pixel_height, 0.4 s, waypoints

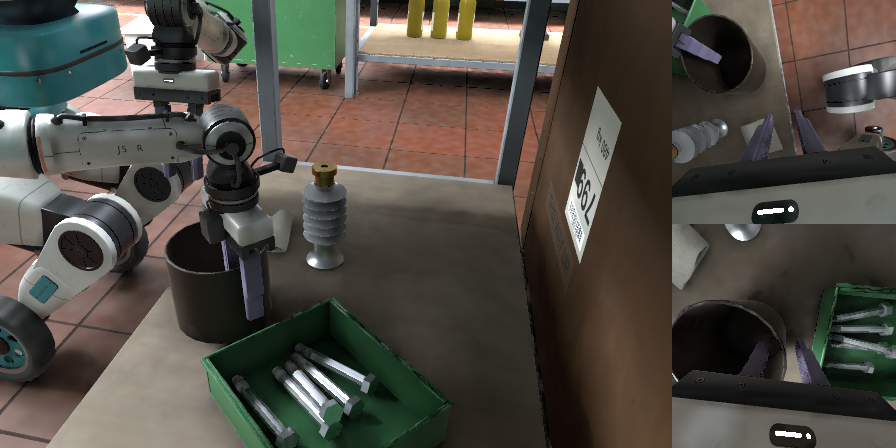R -127 512 618, 1 100 2, 54 1 -84, 44. L -256 411 835, -2 98 -17, -97 2 24, 40. Camera 580, 0 53 85, 100 -1 0

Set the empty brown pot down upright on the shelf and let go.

R242264130500500500530 L183169169
